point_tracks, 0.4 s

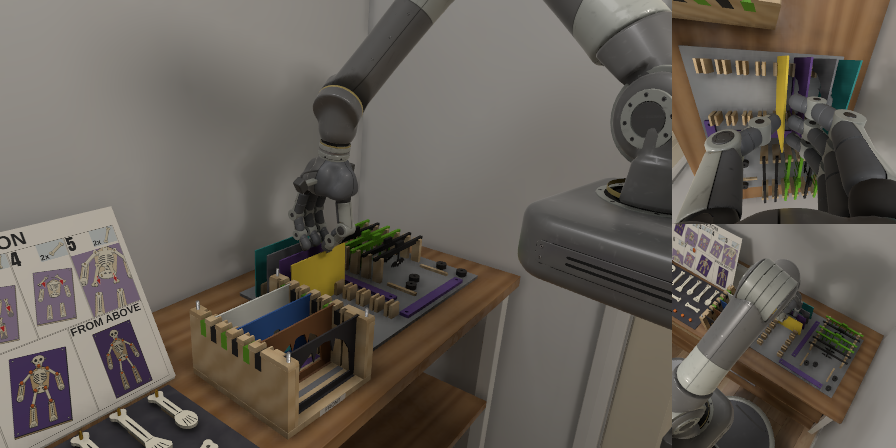R -28 30 1094, -14 90 42, -76 -36 54, 8, tips 0 -17 175, 30 15 178, 0 15 178, -30 15 178. Base. Camera 559, 4 -94 -35
0: (328.8, 182.9, 1.044)
1: (326.3, 240.5, 1.086)
2: (316.0, 235.3, 1.101)
3: (0.000, -0.017, 0.175)
4: (0.030, 0.015, 0.178)
5: (0.000, 0.015, 0.178)
6: (-0.030, 0.015, 0.178)
base: (0.000, 0.000, 0.000)

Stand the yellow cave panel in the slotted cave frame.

0: (326.3, 186.7, 1.047)
1: (324.4, 244.0, 1.090)
2: (314.1, 238.8, 1.105)
3: (0.000, -0.016, 0.175)
5: (0.000, 0.014, 0.178)
6: (-0.030, 0.014, 0.178)
